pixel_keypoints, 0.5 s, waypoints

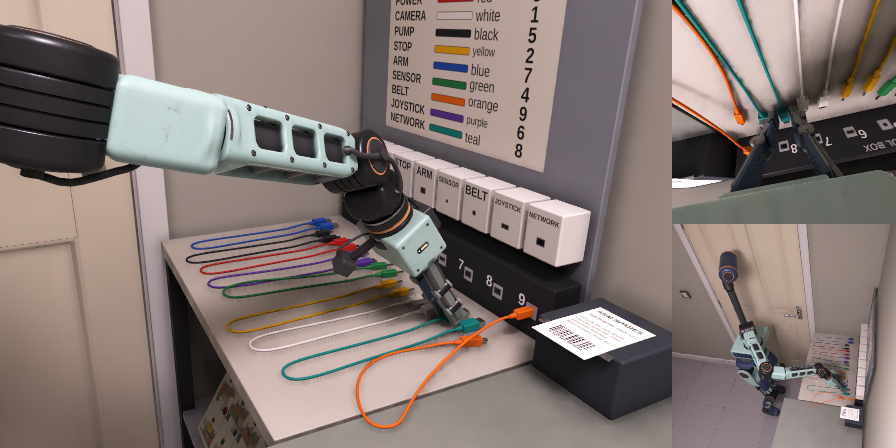R 159 118 823, 50 68 54, -48 -30 82, 21. Base. Camera 405, 1 -94 -33

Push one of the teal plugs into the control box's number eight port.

R573540500613625511605617490 B500500500
